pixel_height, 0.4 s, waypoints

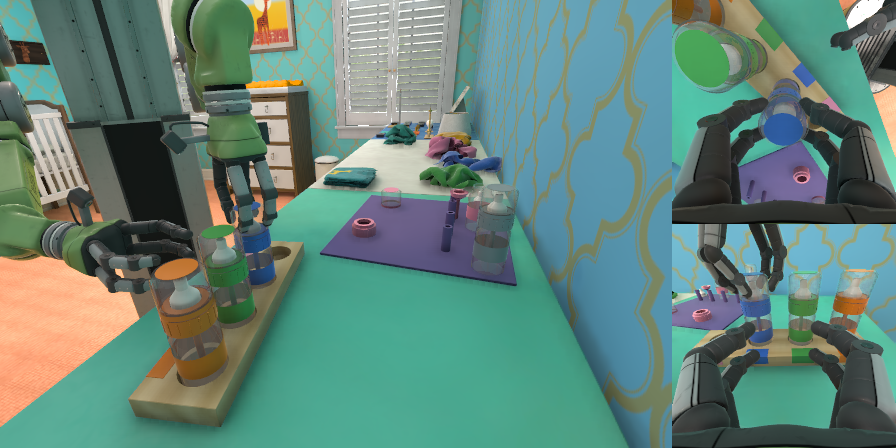R -258 224 413, 98 13 -14, -14 0 -99, 61, tips 19 -39 147, 18 38 146, -18 38 147, -18 -39 147. L -142 180 449, 1 100 -2, -58 3 81, 32, tips 20 23 145, 18 -25 145, -18 -25 145, -18 25 144. Base. Camera 322, -2 40 92, 100 5 0

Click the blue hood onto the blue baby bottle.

R170258096500500500501t500500500i500501500m500500500r500499500 L247212149502500501485t499468485i500543477m500545476r501457477 B500500500
